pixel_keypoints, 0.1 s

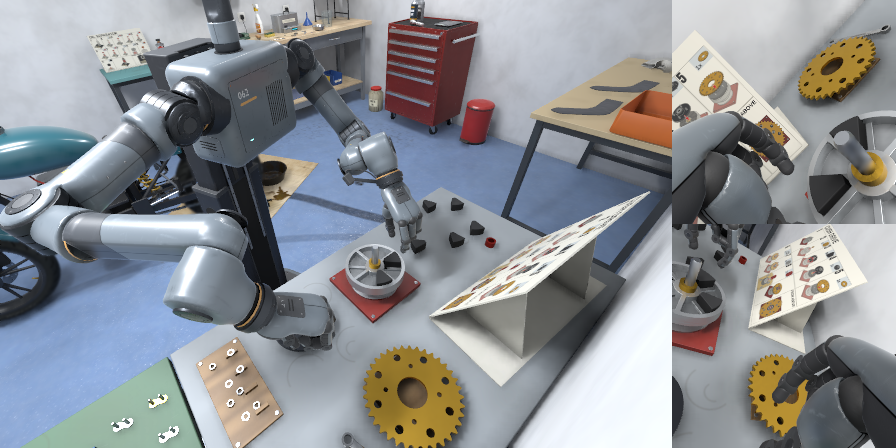R -43 189 517, 7 75 66, 98 -19 11, 20, tips 17 21 124, 26 72 125, 6 44 75, -13 40 66. L 156 38 768, 13 77 62, -44 -51 73, 28, tips 17 -16 123, 26 -77 125, 6 -44 75, -13 -40 67. Base. Camera 668, -6 -75 -66

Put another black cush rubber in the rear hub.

R463602501460672500487663501t500500500i500500500m500500499r500500500 L569455544565503544577521538t500501500i500500500m500500500r500500500 B500500500
